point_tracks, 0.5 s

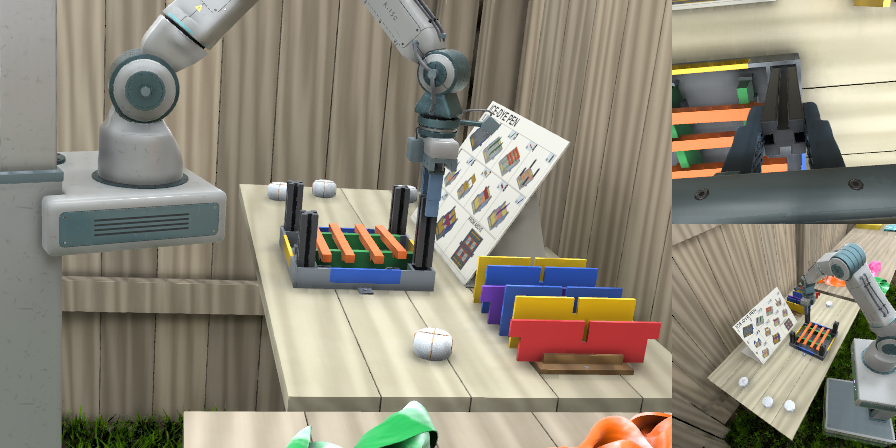R 155 -30 1590, -8 96 28, 15 29 -95, 28. Base. Camera 544, 8 -96 -28
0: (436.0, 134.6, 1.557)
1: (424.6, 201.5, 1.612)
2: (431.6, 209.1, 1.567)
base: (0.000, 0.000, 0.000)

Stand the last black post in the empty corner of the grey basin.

0: (435.6, 152.5, 1.563)
1: (424.3, 219.0, 1.615)
2: (429.8, 225.5, 1.580)
